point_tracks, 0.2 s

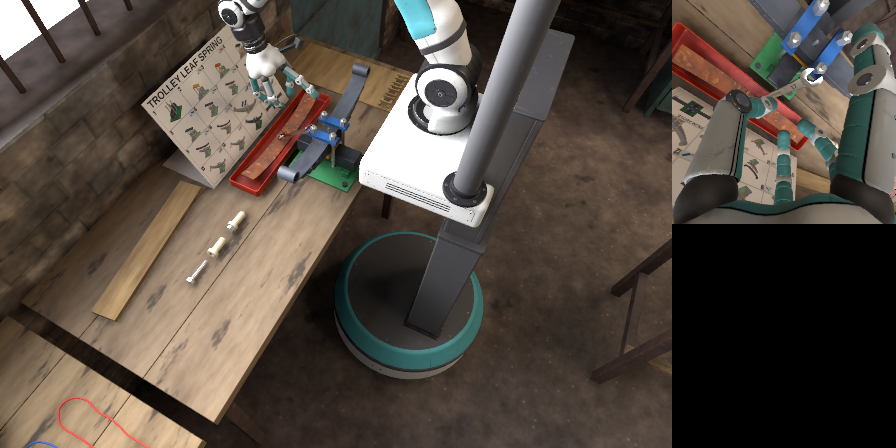R -144 -340 1221, 32 61 72, -63 71 -32, 36, tips 0 -27 147, 100 -33 139, 15 21 146, -16 21 147, -101 -33 138. Base. Camera 1923, 0 -53 -85
0: (261.9, 56.9, 1.135)
1: (288.4, 89.7, 1.230)
2: (274.4, 102.7, 1.212)
3: (0.000, -0.027, 0.147)
4: (0.100, -0.033, 0.139)
5: (0.015, 0.021, 0.146)
6: (-0.016, 0.021, 0.147)
7: (-0.101, -0.033, 0.138)
base: (0.000, 0.000, 0.000)

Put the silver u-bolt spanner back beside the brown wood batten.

0: (258.4, 68.7, 1.172)
1: (289.8, 98.6, 1.255)
2: (276.6, 112.3, 1.239)
3: (0.000, -0.026, 0.146)
4: (0.104, -0.033, 0.136)
6: (-0.015, 0.020, 0.147)
7: (-0.105, -0.034, 0.135)
